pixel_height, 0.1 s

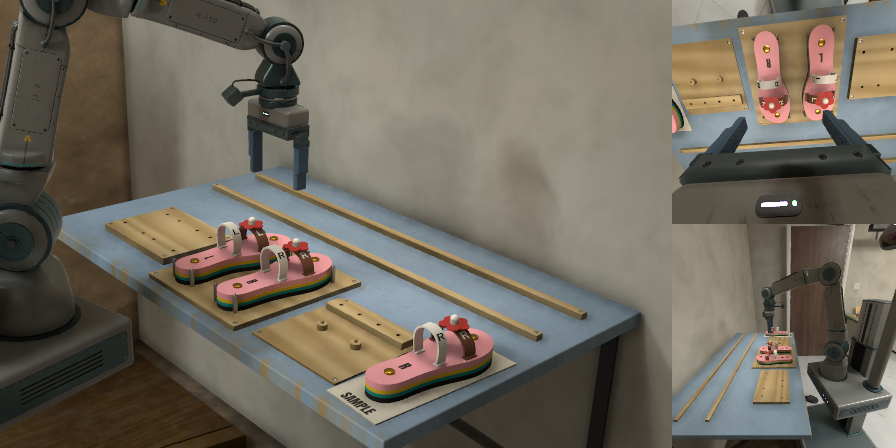R -86 512 1525, 0 100 -1, -65 1 76, 110. Base. Camera 719, 1 37 93, 100 -3 0

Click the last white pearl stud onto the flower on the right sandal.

done
